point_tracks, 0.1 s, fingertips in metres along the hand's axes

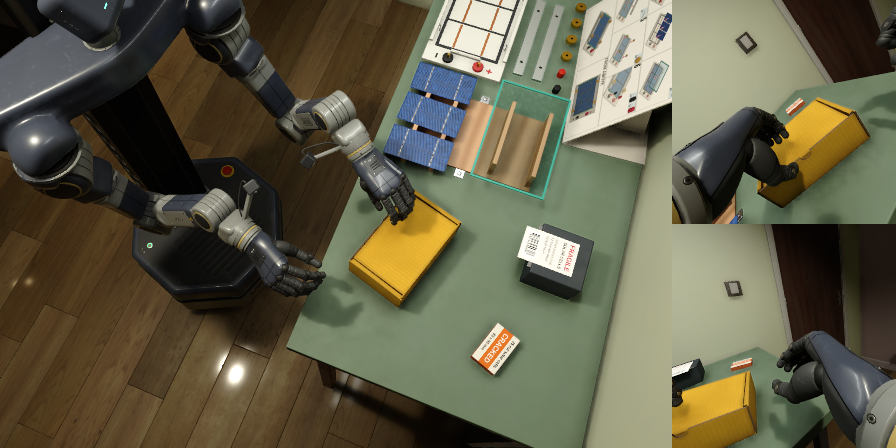R -38 91 1084, 87 26 41, 15 65 -74, 19, tips 15 29 125, 21 63 126, 4 64 126, -13 66 121, -28 66 109. L 109 -25 1160, 29 65 70, -56 -48 68, 40, tips 15 -18 124, 21 -74 125, 4 -72 125, -12 -75 122, -28 -78 110. Base. Camera 1967, -1 -38 -93
0: (259.2, 254.7, 1.035)
1: (314.7, 262.2, 1.098)
2: (317.1, 276.4, 1.069)
3 thumb: (0.015, 0.029, 0.125)
4 index: (0.021, 0.063, 0.126)
5 middle: (0.004, 0.064, 0.126)
6 ring: (-0.013, 0.066, 0.121)
7 little: (-0.028, 0.066, 0.109)
10: (372.4, 170.6, 1.076)
11: (377.7, 204.8, 1.180)
12: (395.4, 218.1, 1.140)
13 thumb: (0.015, -0.018, 0.124)
14 index: (0.021, -0.074, 0.125)
15 middle: (0.004, -0.072, 0.125)
16 ring: (-0.012, -0.075, 0.122)
17 little: (-0.028, -0.078, 0.110)
base: (0.000, 0.000, 0.000)

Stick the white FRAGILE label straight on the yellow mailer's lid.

0: (268.1, 256.5, 1.010)
1: (319.5, 266.6, 1.084)
2: (323.3, 277.0, 1.062)
3 thumb: (0.015, 0.034, 0.125)
4 index: (0.021, 0.057, 0.126)
5 middle: (0.004, 0.058, 0.126)
6 ring: (-0.013, 0.062, 0.121)
7 little: (-0.028, 0.061, 0.109)
10: (381.4, 165.7, 1.052)
11: (391.3, 200.5, 1.154)
12: (408.6, 211.0, 1.117)
13 thumb: (0.015, -0.022, 0.124)
14 index: (0.021, -0.071, 0.125)
15 middle: (0.004, -0.070, 0.125)
16 ring: (-0.012, -0.071, 0.122)
17 little: (-0.028, -0.076, 0.110)
